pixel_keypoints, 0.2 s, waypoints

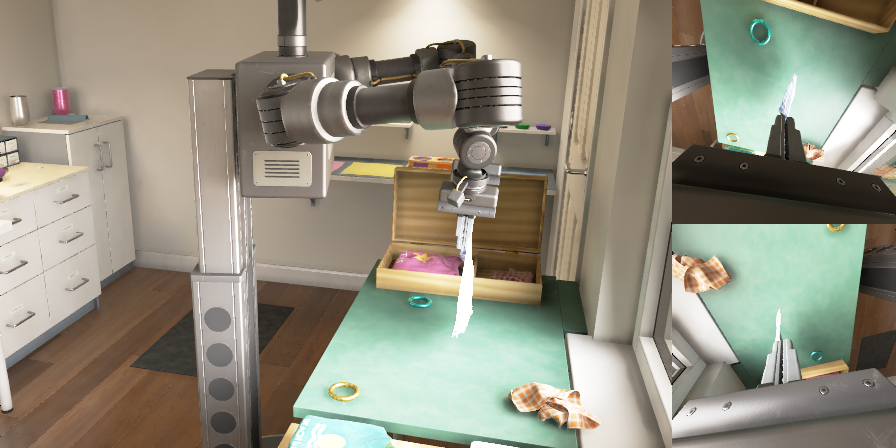R 257 37 1361, -2 89 46, -97 -14 22, 2. L 316 -27 1573, -10 98 17, 97 14 -22, 2. Base. Camera 742, 1 -95 -31

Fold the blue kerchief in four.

R622456503624537504610533505 L632414507632491505620488506 B500500500
